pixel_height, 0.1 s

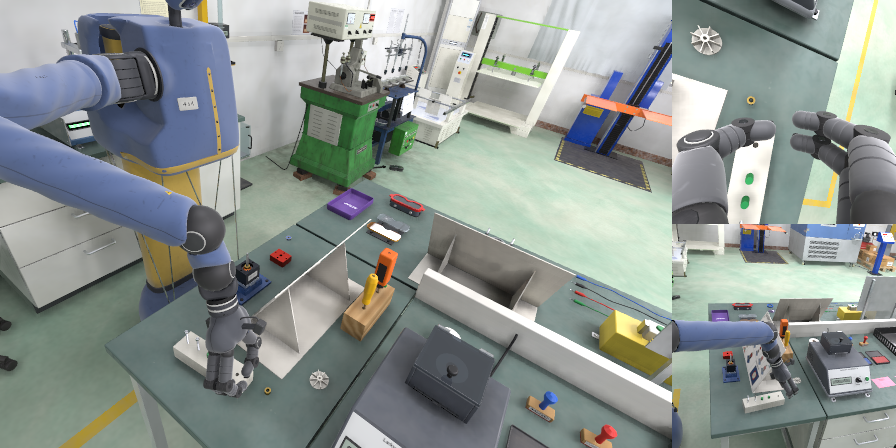R -92 738 429, 27 91 -31, -35 -20 -91, 17, tips 0 -22 158, 15 18 160, -15 18 159. Base. Camera 826, 9 57 82, 99 -15 0

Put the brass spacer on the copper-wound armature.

R242380087500499500499t500502500i500500501m500501501 B500500500
